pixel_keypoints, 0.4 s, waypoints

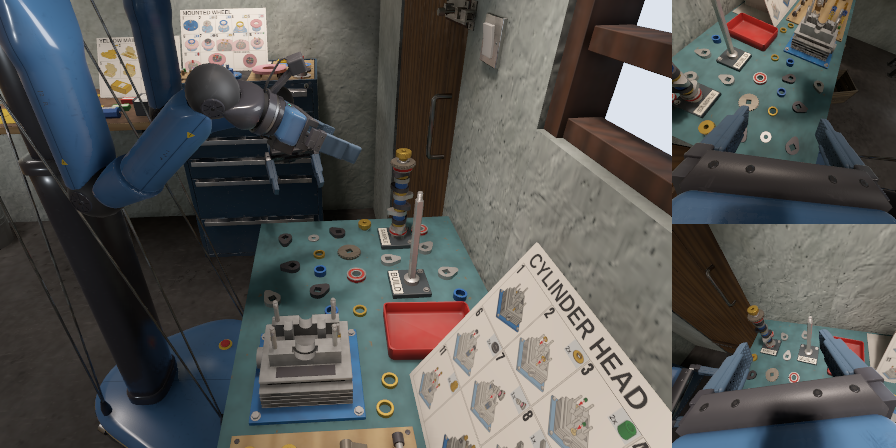R 3 -140 714, 80 21 56, 42 48 -77, 94. L -87 -92 956, 24 93 -27, -95 18 -25, 94. Base. Camera 589, -2 -84 -54

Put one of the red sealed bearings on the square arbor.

R440340500 L451371500 B519478500
